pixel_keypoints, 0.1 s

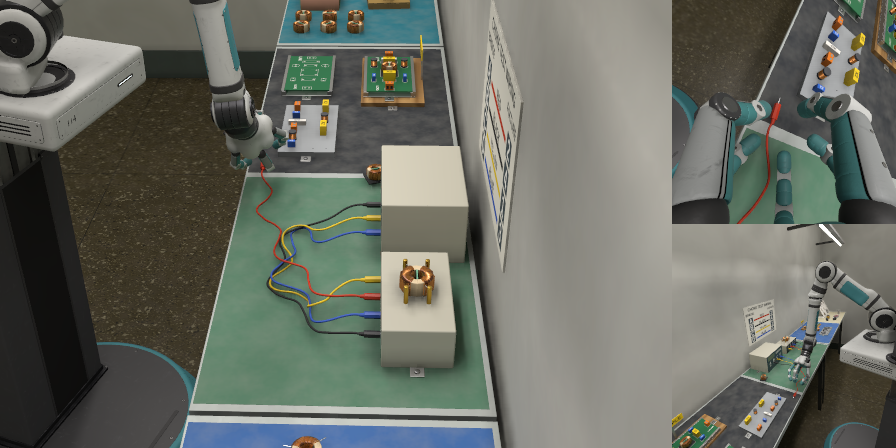R -166 -164 1991, 12 21 97, 91 37 -19, 56, tips 0 -36 147, 35 -11 146, 21 29 146, -21 29 146, -34 -11 147. Base. Camera 1037, -1 -83 -55

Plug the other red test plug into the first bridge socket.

R412362516405380514435395517t500499500i501500500m500500500r500501500l500500500 B500500500
